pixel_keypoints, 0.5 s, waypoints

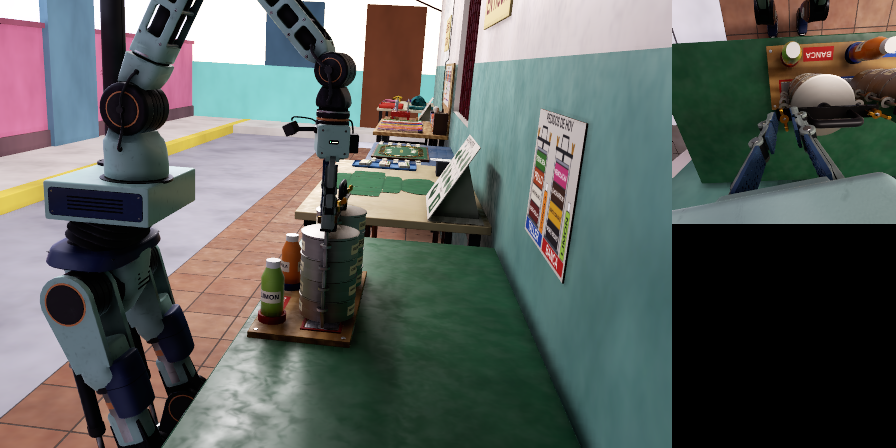R -17 -16 1234, -6 97 25, -9 -26 96, 24. Base. Camera 548, 5 -97 -25

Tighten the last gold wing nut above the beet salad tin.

R495380496497474499485467492 B500500500
